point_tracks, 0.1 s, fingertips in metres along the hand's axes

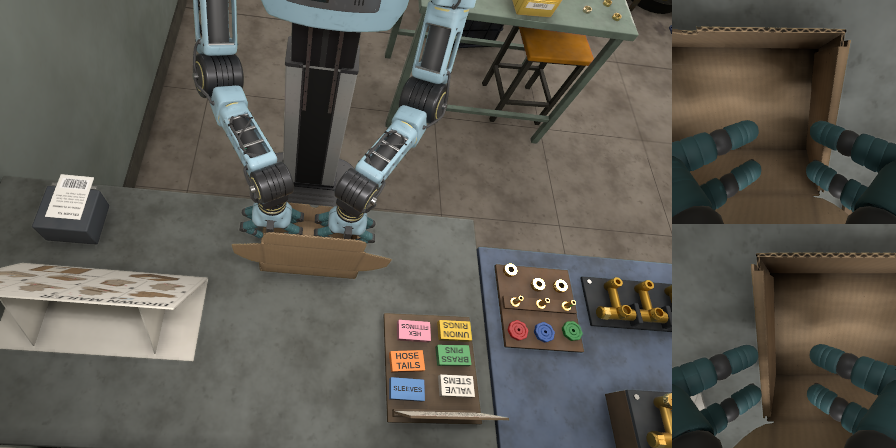R -150 17 1080, -12 44 89, 99 9 9, 36, tips 19 -26 111, 19 26 111, -19 27 111, -19 -26 111. L 15 33 1092, -11 45 89, 99 9 8, 36, tips 19 26 110, 19 -26 110, -19 -26 111, -19 26 110. Base. Camera 1062, 12 -45 -89
0: (271.2, 206.2, 0.973)
1: (259.3, 229.3, 1.077)
2: (283.3, 231.4, 1.083)
3 thumb: (0.019, -0.026, 0.111)
4 index: (0.019, 0.026, 0.111)
5 middle: (-0.019, 0.027, 0.111)
6 ring: (-0.019, -0.026, 0.111)
10: (348.2, 213.2, 0.986)
11: (352.9, 237.8, 1.094)
12: (329.5, 235.7, 1.090)
13 thumb: (0.019, 0.026, 0.110)
14 index: (0.019, -0.026, 0.110)
15 middle: (-0.019, -0.026, 0.111)
16 ring: (-0.019, 0.026, 0.110)
base: (0.000, 0.000, 0.000)

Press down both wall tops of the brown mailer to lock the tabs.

0: (271.0, 206.0, 0.974)
1: (259.1, 229.2, 1.078)
2: (283.2, 231.2, 1.083)
4 index: (0.019, 0.027, 0.111)
6 ring: (-0.019, -0.027, 0.111)
10: (348.8, 213.1, 0.987)
11: (353.4, 237.6, 1.096)
12: (329.9, 235.6, 1.091)
13 thumb: (0.019, 0.027, 0.110)
15 middle: (-0.019, -0.026, 0.110)
16 ring: (-0.019, 0.027, 0.111)
